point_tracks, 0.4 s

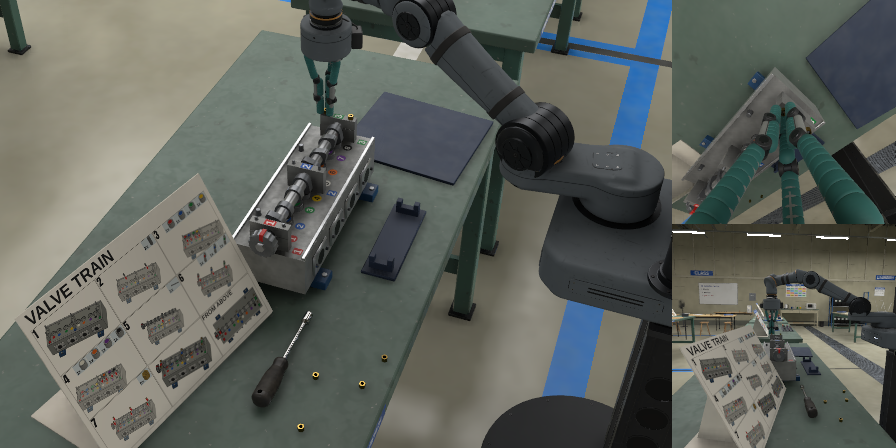R -20 -242 2015, 0 75 66, 42 -59 69, 8. Base. Camera 1320, 1 -75 -66
0: (325.1, 56.3, 1.937)
1: (322.4, 110.0, 2.006)
2: (328.3, 102.9, 2.025)
base: (0.000, 0.000, 0.000)

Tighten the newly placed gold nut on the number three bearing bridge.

0: (325.7, 56.3, 1.937)
1: (321.8, 111.2, 2.002)
2: (329.8, 101.7, 2.029)
